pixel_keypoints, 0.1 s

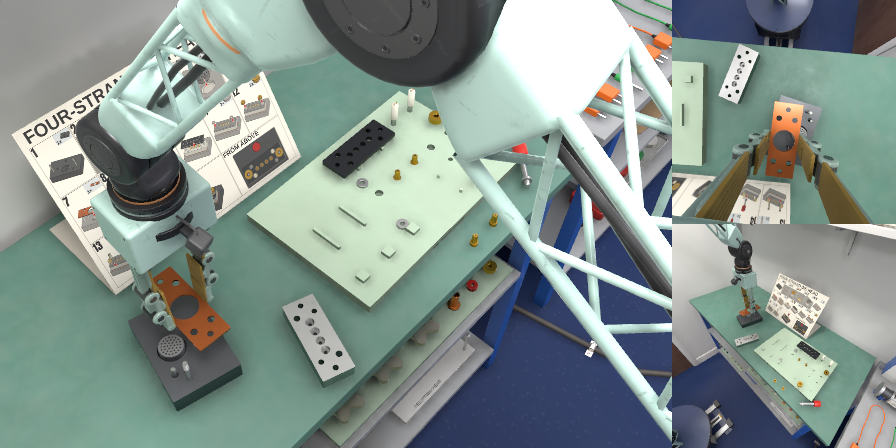R -217 107 1067, 0 61 80, -72 55 -42, 53. Camera 1041, 0 -61 -79

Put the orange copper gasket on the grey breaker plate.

R315555490351611487311645494
